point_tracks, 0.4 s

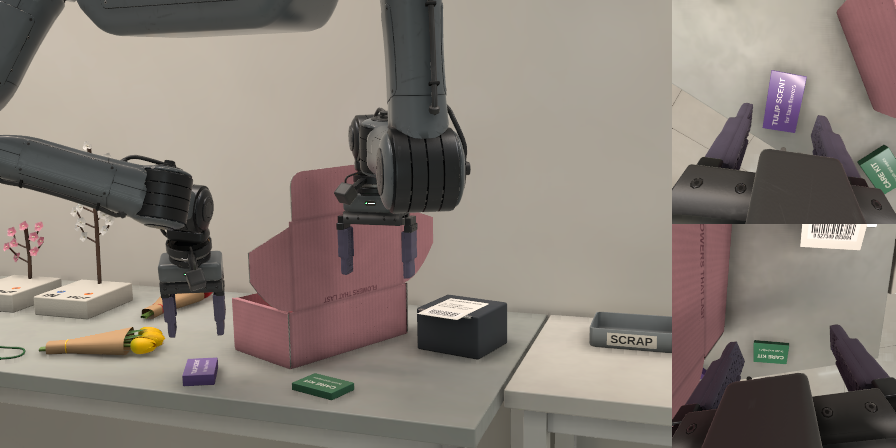R 67 70 1447, 3 98 17, 92 4 -39, 94. L -222 162 1446, 1 90 43, 100 -4 5, 65. Base. Camera 486, -3 -99 -17
0: (374.8, 192.1, 1.427)
1: (343.7, 264.8, 1.470)
2: (410.8, 268.7, 1.425)
10: (189.3, 258.2, 1.394)
11: (222.3, 323.6, 1.448)
12: (168.6, 326.0, 1.444)
base: (0.000, 0.000, 0.000)

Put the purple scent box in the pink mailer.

0: (374.8, 192.1, 1.427)
1: (343.7, 264.8, 1.469)
2: (410.8, 268.7, 1.425)
10: (190.7, 274.4, 1.402)
11: (223.5, 338.8, 1.456)
12: (170.1, 341.3, 1.452)
